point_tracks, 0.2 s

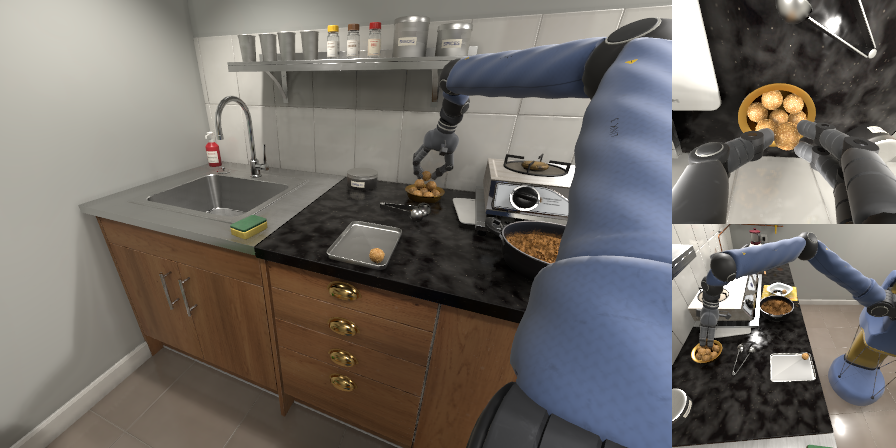R 337 -186 1085, -8 67 74, -97 -22 9, 27, tips 0 -24 176, 15 26 178, -15 25 178. Base. Head -43 26. Camera 421, 0 -90 -44
0: (438.6, 143.6, 0.997)
1: (433.8, 173.4, 1.083)
2: (420.9, 170.8, 1.087)
3: (0.000, -0.024, 0.176)
4: (0.015, 0.026, 0.178)
5: (-0.015, 0.025, 0.178)
base: (0.000, 0.000, 0.000)
head: (-0.751, 0.449)

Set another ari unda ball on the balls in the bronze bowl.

0: (437.4, 149.3, 1.005)
1: (430.6, 178.1, 1.092)
2: (421.8, 176.2, 1.094)
3: (0.000, -0.017, 0.174)
4: (0.015, 0.019, 0.177)
5: (-0.015, 0.021, 0.177)
head: (-0.749, 0.451)
